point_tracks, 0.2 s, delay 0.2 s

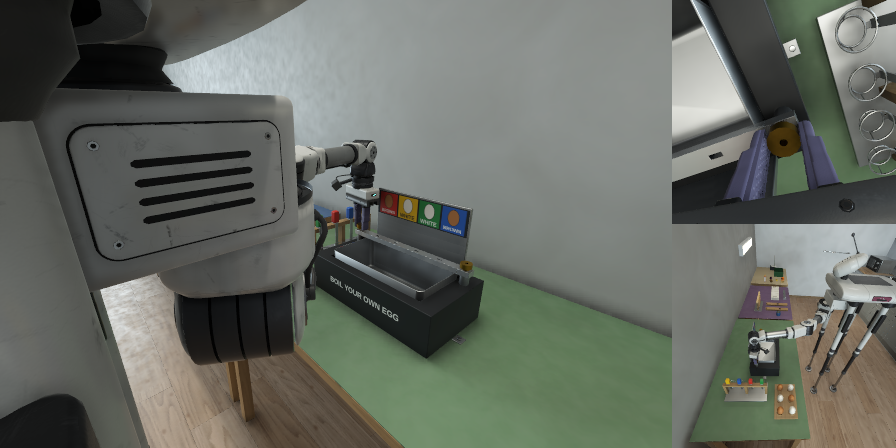R 80 1 979, 0 94 33, -52 -28 80, 27. Base. Camera 1275, -1 -94 -33
0: (361.4, 185.7, 0.939)
1: (365.0, 225.6, 0.960)
2: (356.1, 221.3, 0.998)
base: (0.000, 0.000, 0.000)

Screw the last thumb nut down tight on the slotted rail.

0: (361.4, 185.8, 0.938)
1: (359.6, 225.7, 0.959)
2: (361.4, 221.3, 0.997)
